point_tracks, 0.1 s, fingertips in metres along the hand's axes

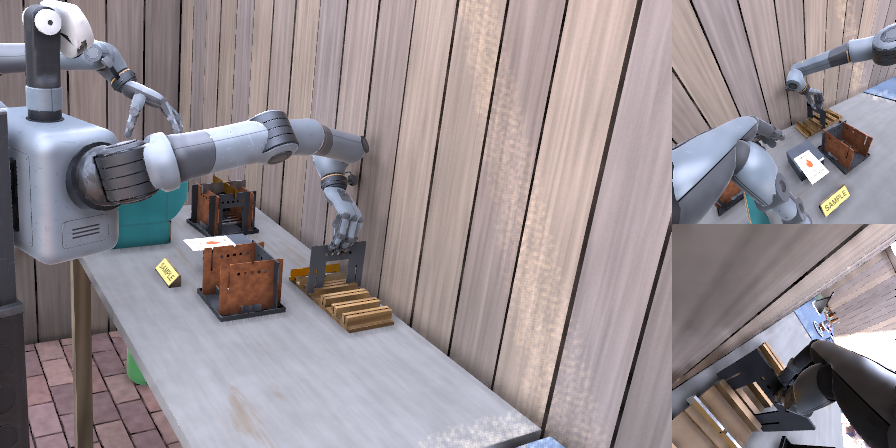R 9 52 1725, -28 95 13, 62 28 -74, 0, tips 16 41 123, 24 55 125, 6 54 124, -13 51 121. L -451 -226 1785, 9 99 -11, -95 5 -32, 96, tips 17 13 122, 29 -106 123, 6 -107 125, -18 -107 121. Camera 751, 10 -94 -33
0: (352.7, 196.8, 1.710)
1: (336.1, 243.7, 1.733)
2: (341.3, 246.3, 1.718)
3 thumb: (0.016, 0.041, 0.123)
4 index: (0.024, 0.055, 0.125)
5 middle: (0.006, 0.054, 0.124)
6 ring: (-0.013, 0.051, 0.121)
10: (149.1, 84.1, 1.797)
11: (127.7, 131.5, 1.766)
12: (176.1, 131.0, 1.803)
13 thumb: (0.017, 0.013, 0.122)
14 index: (0.029, -0.106, 0.123)
15 middle: (0.006, -0.107, 0.125)
16 ring: (-0.018, -0.107, 0.121)

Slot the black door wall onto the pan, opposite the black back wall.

0: (353.8, 184.4, 1.699)
1: (337.1, 231.8, 1.722)
2: (342.3, 234.2, 1.707)
3 thumb: (0.023, 0.078, 0.102)
4 index: (0.022, 0.033, 0.114)
5 middle: (0.006, 0.044, 0.119)
6 ring: (-0.012, 0.043, 0.118)
10: (148.7, 83.9, 1.797)
11: (127.3, 131.4, 1.766)
12: (175.6, 130.8, 1.802)
